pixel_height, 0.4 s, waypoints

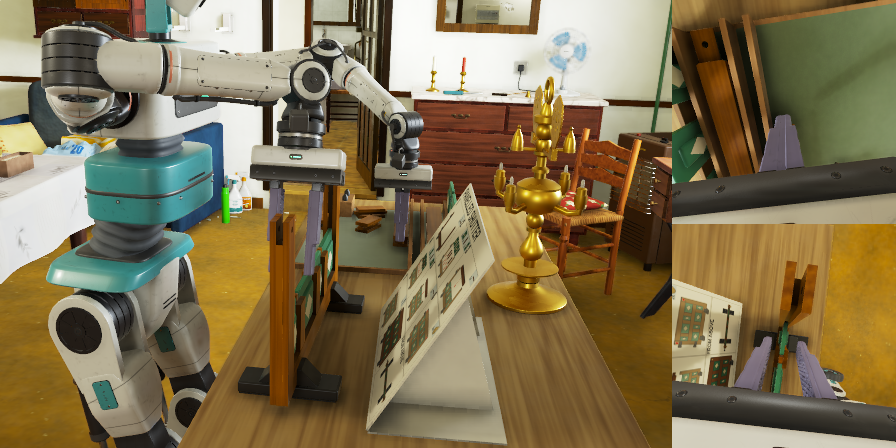R -54 348 944, -4 96 -29, -99 0 15, 39. L 164 501 1582, 0 100 0, -99 0 10, 0. Base. Camera 546, 1 29 96, 100 -3 0

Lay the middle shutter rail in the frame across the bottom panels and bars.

R291265198500500500500 L401228045500501500501 B500500500
